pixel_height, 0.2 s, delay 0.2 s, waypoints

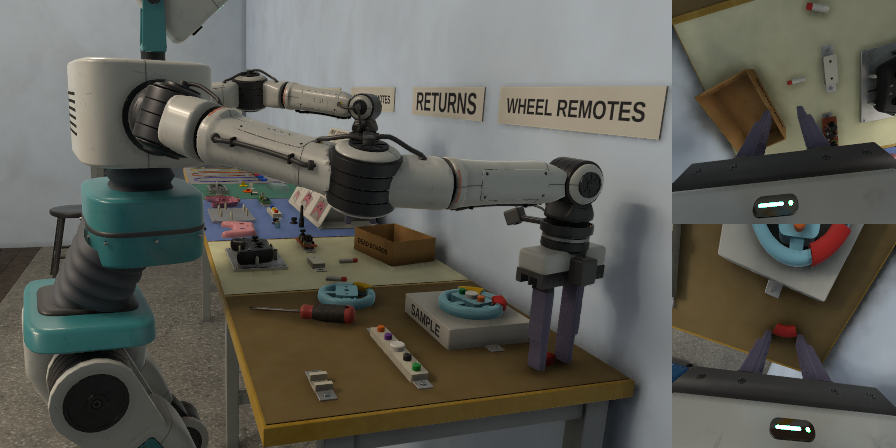R 326 362 793, 0 100 0, 86 0 50, 46. L 68 284 1356, 0 100 0, -98 0 -20, 48. Base. Camera 379, 1 22 98, 100 -4 0

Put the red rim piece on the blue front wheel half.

R552336047500500500495 L359217095500501500500 B500500500
